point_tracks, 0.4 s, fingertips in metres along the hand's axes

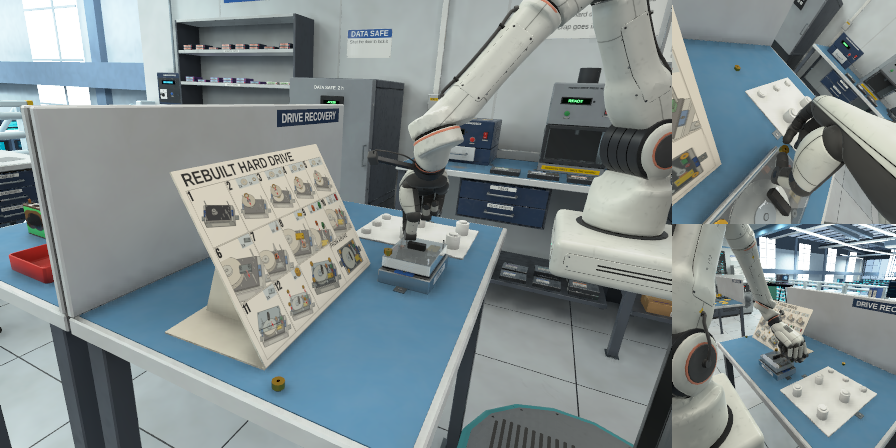R 171 30 954, -4 94 33, 13 -33 94, 8, tips 24 45 154, 25 88 157, 9 61 103, -14 58 90, -31 57 80. Base. Camera 369, 4 -95 -31
0: (411.8, 186.5, 0.914)
1: (407.0, 237.7, 0.941)
2: (406.5, 233.5, 0.967)
3 thumb: (0.024, 0.045, 0.154)
4 index: (0.025, 0.088, 0.157)
5 middle: (0.009, 0.061, 0.103)
6 ring: (-0.014, 0.058, 0.090)
7 little: (-0.031, 0.057, 0.080)
base: (0.000, 0.000, 0.000)

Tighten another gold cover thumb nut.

0: (413.4, 186.1, 0.914)
1: (411.1, 237.0, 0.944)
2: (402.4, 233.1, 0.965)
3 thumb: (0.024, 0.046, 0.154)
4 index: (0.024, 0.088, 0.157)
5 middle: (0.009, 0.061, 0.105)
6 ring: (-0.014, 0.057, 0.094)
7 little: (-0.031, 0.056, 0.084)
